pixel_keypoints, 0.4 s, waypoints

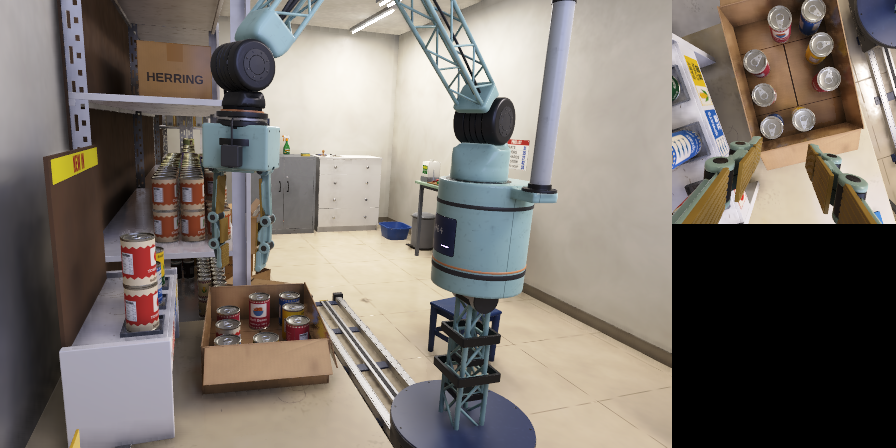R -178 58 851, -5 98 20, 99 8 -14, 61. Base. Camera 1244, 4 -98 -21

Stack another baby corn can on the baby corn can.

R432553568412636569450643565 B500500500
